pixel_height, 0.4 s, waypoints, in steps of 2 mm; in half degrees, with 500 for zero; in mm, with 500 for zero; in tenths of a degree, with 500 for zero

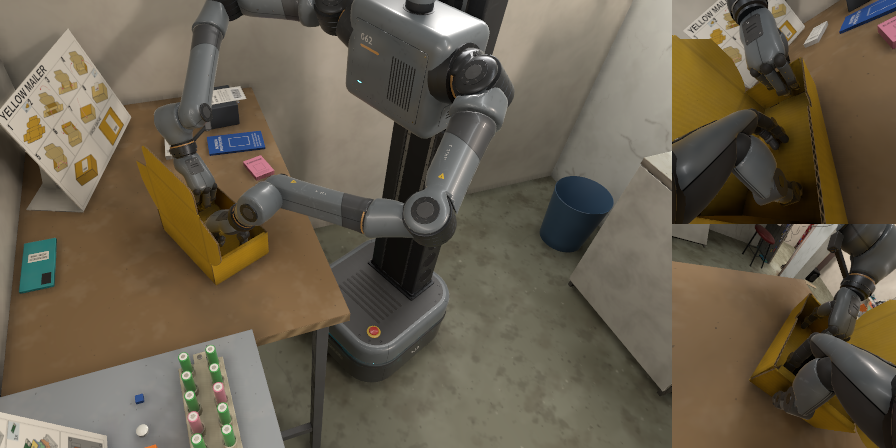R -299 909 930, -15 99 0, 65 10 -75, 5, tips 14 28 123, 24 49 123, 6 49 121, -14 43 55. L -217 925 806, -1 100 0, 92 1 -39, 61, tips 16 -7 123, 27 -85 125, 6 -85 124, -13 -40 65. Base. Camera 1743, 4 72 69, 100 -5 0

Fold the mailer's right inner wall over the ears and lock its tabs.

R201204410502500500495t504510498i500501500m500500501r500499502 L228246403501500501497t501498501i500501500m500501501r500500499 B500500500
